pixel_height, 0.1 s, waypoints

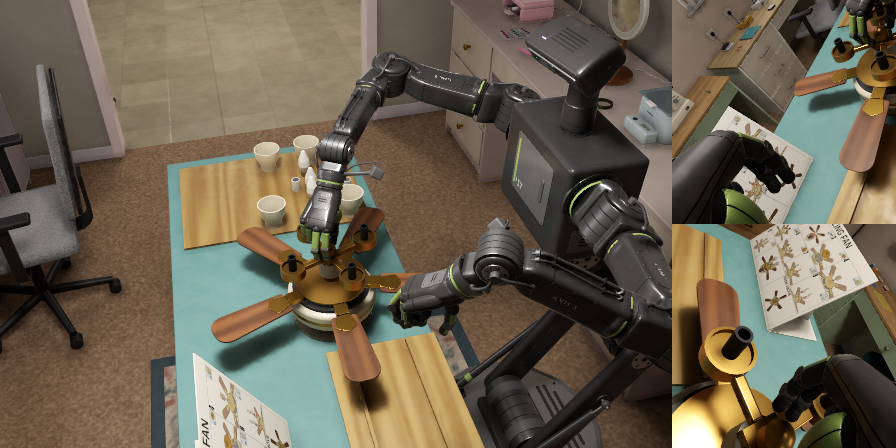R -54 1006 1160, 1 100 0, -38 0 -92, 38, tips 15 20 124, 23 73 125, 6 73 125, -10 40 66, -21 39 60. L 118 852 783, 0 100 1, 92 0 -39, 49, tips 15 -15 124, 24 -78 125, 6 -79 126, -9 -40 66, -22 -39 60. Base. Camera 1220, -2 63 78, 100 4 0

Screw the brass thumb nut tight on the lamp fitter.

R327247213500461500501t500500500i501499500m500500500r500500500l501500499 L424322367500500500501t500501500i500500500m500499500r500500500l501501499 B500500500
